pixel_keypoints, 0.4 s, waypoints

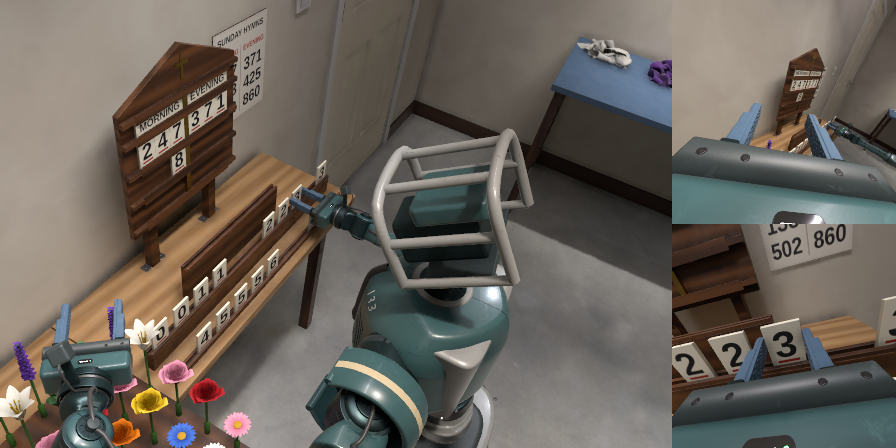R -108 -80 1700, -87 -42 27, 48 -55 68, 49. L -363 131 871, -23 -67 71, 96 -6 26, 62. Base. Camera 1212, 13 -72 -68

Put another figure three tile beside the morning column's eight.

R499456467457439469467423466 B500500500
